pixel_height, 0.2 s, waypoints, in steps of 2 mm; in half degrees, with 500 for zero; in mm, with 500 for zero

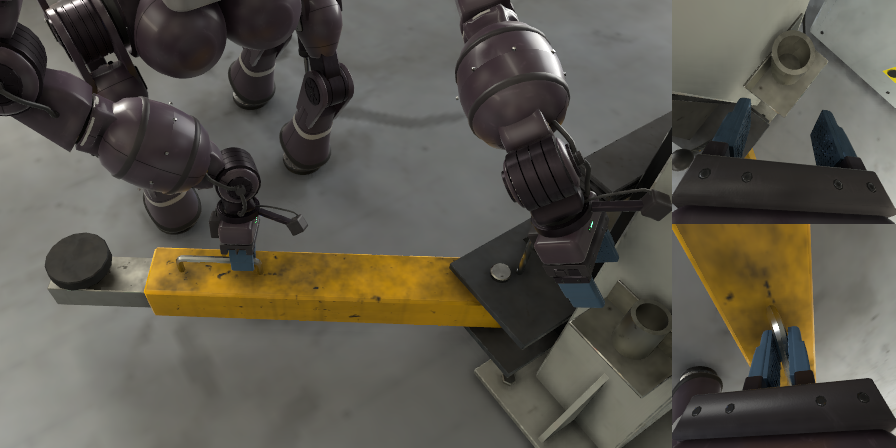R -159 891 605, -2 96 -26, -3 -26 -96, 13. L 328 665 427, 54 79 -29, -47 0 -88, 66. Camera 1109, 0 79 61, 100 0 0

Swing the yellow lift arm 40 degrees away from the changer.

R246252108502503499488 L593275222
